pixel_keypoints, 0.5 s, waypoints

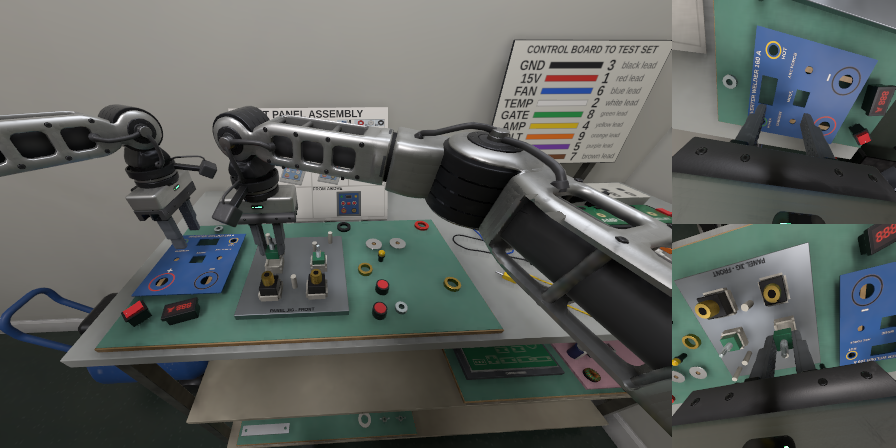R -122 45 428, 0 80 60, -100 3 -4, 23. L -312 20 468, 0 80 60, 5 60 -80, 49. Base. Camera 377, 0 -80 -60

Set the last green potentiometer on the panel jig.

R423461519444540516427540517 L324435500
